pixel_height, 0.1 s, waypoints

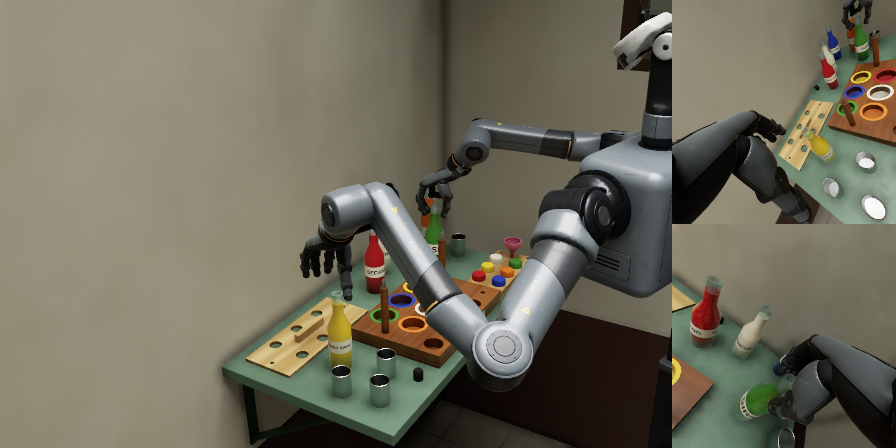R 221 792 1801, 0 100 0, -82 0 57, 36, tips 17 21 124, 26 73 125, 6 73 124, -13 40 67. L -41 693 1260, 0 100 -1, 43 -1 -90, 96, tips 17 13 122, 29 -106 123, 6 -107 125, -18 -107 121. Base. Camera 960, -2 41 91, 100 5 0

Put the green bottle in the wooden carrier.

R434210168500500500490t500509500i500494500m500495500r500500500 L334280267500500500500 B500500500
